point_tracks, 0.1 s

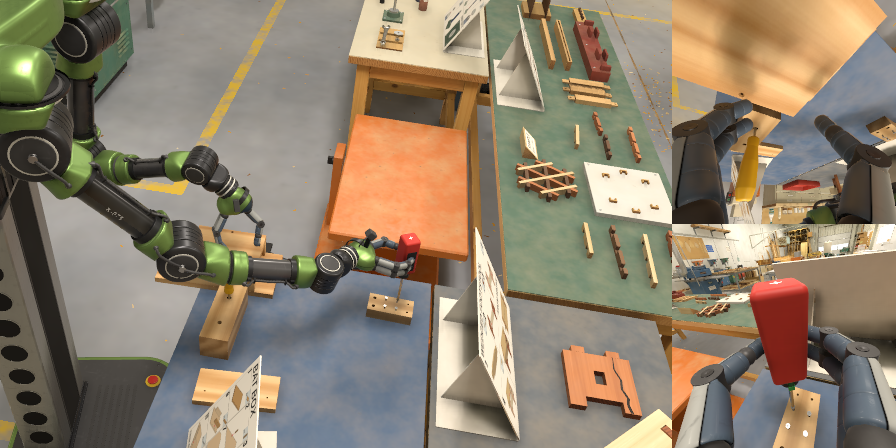R 172 81 1702, 95 5 31, 20 65 -73, 36, tips 0 -26 145, 12 26 146, -12 27 146. L -249 51 1763, 8 93 36, 96 -17 24, 68, tips 0 43 146, 12 -42 146, -12 -42 147. Base. Camera 2108, 9 -76 -64
0: (358.8, 253.5, 1.665)
1: (400.6, 247.9, 1.723)
2: (406.7, 263.1, 1.682)
3: (0.000, -0.026, 0.145)
4: (0.012, 0.026, 0.146)
5: (-0.012, 0.027, 0.146)
10: (233.3, 199.3, 1.719)
11: (256.0, 239.7, 1.773)
12: (222.4, 245.7, 1.752)
13: (0.000, 0.043, 0.146)
14: (0.012, -0.042, 0.146)
15: (-0.012, -0.042, 0.147)
base: (0.000, 0.000, 0.000)

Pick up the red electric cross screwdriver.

0: (358.4, 254.3, 1.666)
1: (400.9, 250.7, 1.719)
2: (405.4, 262.0, 1.689)
3: (0.000, 0.006, 0.131)
4: (0.012, -0.002, 0.135)
5: (-0.012, -0.003, 0.134)
10: (233.4, 199.3, 1.719)
11: (255.9, 239.8, 1.773)
12: (222.5, 245.7, 1.752)
